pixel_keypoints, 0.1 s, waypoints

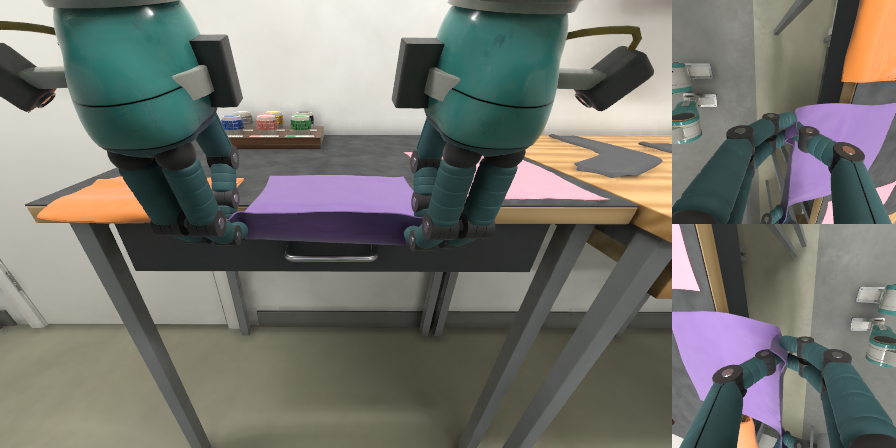R 77 2 227, -2 71 71, 3 71 -71, 0, tips 0 -6 144, 12 3 144, -12 5 145. L -95 4 222, 1 71 71, 0 -71 71, 0, tips 0 12 143, 12 5 144, -12 3 145. Base. Head 0 29. Camera 943, 0 -88 -48

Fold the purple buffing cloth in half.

R650245479589485475595508471t500525484i500483490m500480489 L312245479387486486377516467t500477486i500516490m500519488 B500500500 E500500
